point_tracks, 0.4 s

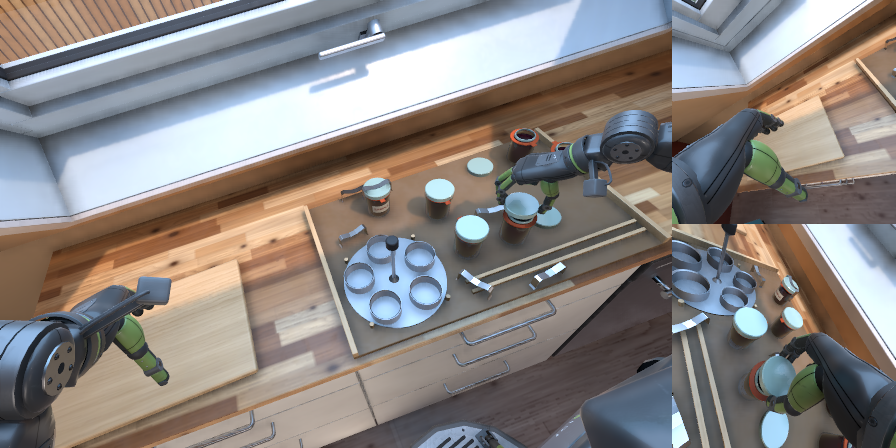R 397 -45 734, 16 59 79, -83 -34 43, 61, tips 15 8 124, 24 85 125, 6 84 125, -10 43 56, -22 42 51. L -250 154 465, 16 62 77, 52 61 -60, 96, tips 15 12 123, 21 -106 124, 4 -106 125, -13 -107 122, -28 -104 102. Base. Camera 720, -16 -62 -77
0: (538.3, 160.2, 0.640)
1: (542.2, 207.9, 0.717)
2: (501.4, 195.9, 0.752)
3: (0.015, 0.008, 0.124)
4: (0.024, 0.085, 0.125)
5: (0.006, 0.084, 0.125)
6: (-0.010, 0.043, 0.056)
7: (-0.022, 0.042, 0.051)
10: (86.7, 296.7, 0.373)
11: (159.4, 374.6, 0.430)
12: (141.9, 305.2, 0.500)
13: (0.015, 0.012, 0.123)
14: (0.021, -0.106, 0.124)
15: (0.004, -0.106, 0.125)
16: (-0.013, -0.107, 0.122)
17: (-0.028, -0.104, 0.102)
base: (0.000, 0.000, 0.000)

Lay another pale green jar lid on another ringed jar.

0: (537.4, 170.9, 0.648)
1: (537.2, 214.9, 0.730)
2: (504.5, 204.8, 0.758)
3: (0.016, 0.027, 0.123)
4: (0.023, 0.075, 0.125)
5: (0.006, 0.076, 0.124)
6: (-0.010, 0.043, 0.055)
7: (-0.021, 0.042, 0.051)
10: (86.2, 297.1, 0.372)
11: (159.1, 375.0, 0.430)
12: (141.6, 305.5, 0.499)
